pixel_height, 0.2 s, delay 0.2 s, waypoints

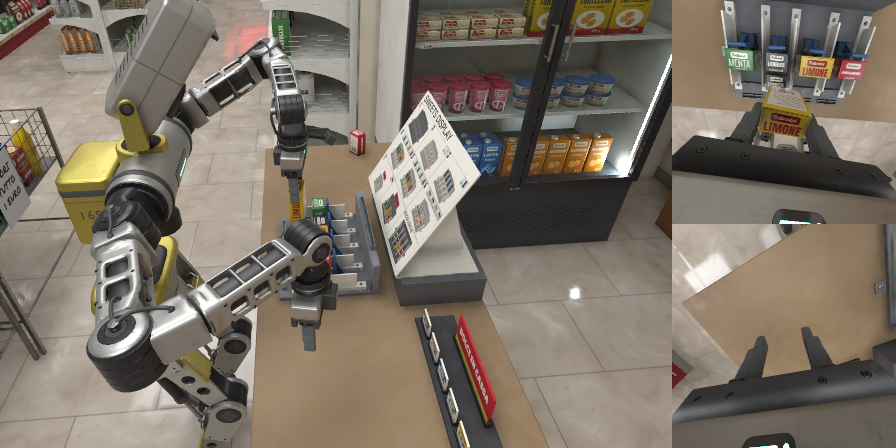R -48 692 582, 0 100 0, 13 0 99, 48. L -101 648 978, 0 100 1, -6 1 -100, 57. Base. Camera 844, -1 61 79, 100 1 0

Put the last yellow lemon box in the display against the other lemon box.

R312331151500500500500 L301217149499487499494 B501500500
